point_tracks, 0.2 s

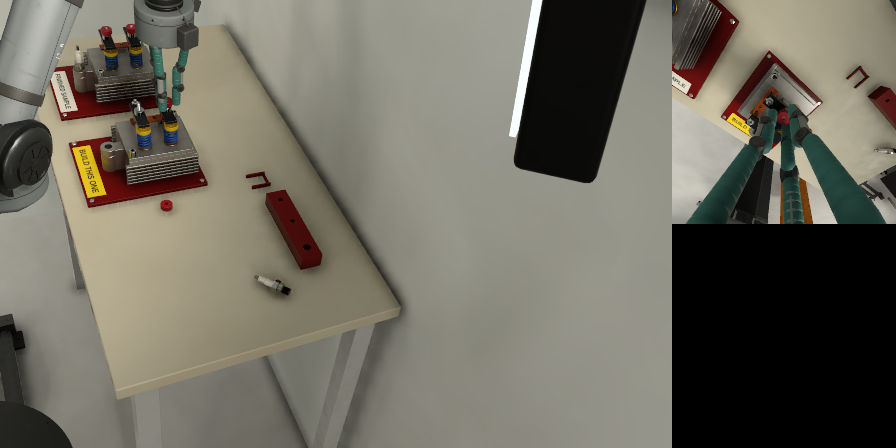R -320 -236 1323, -15 70 70, 93 -13 33, 21. Base. Camera 1808, 15 -70 -70
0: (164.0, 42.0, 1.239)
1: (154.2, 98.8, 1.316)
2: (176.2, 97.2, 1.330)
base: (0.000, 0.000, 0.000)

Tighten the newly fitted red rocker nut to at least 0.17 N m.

0: (164.3, 42.3, 1.240)
1: (156.1, 96.3, 1.324)
2: (175.0, 100.1, 1.324)
